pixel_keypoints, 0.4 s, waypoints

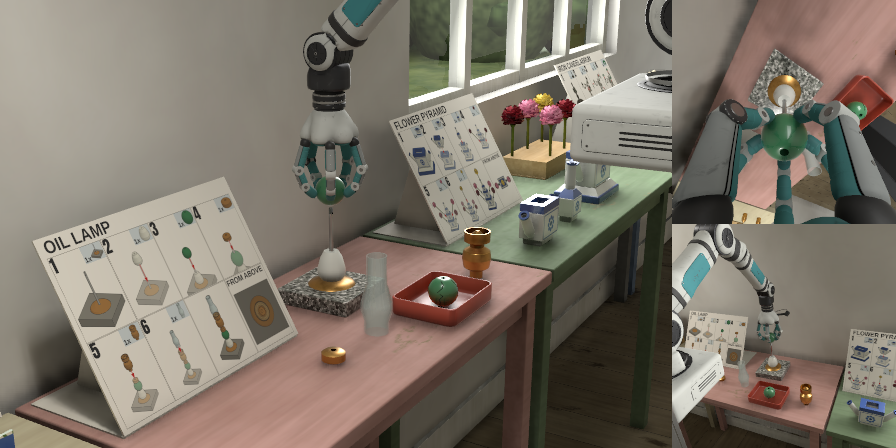R -11 -65 1819, 1 96 29, 61 22 -76, 49, tips 0 -32 146, 31 -10 146, 19 27 146, -19 26 146, -31 -10 146. Camera 687, -1 -96 -29

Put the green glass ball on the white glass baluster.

R492356502485448498503456505t500515494i479509490m487482491r513482490l520507490
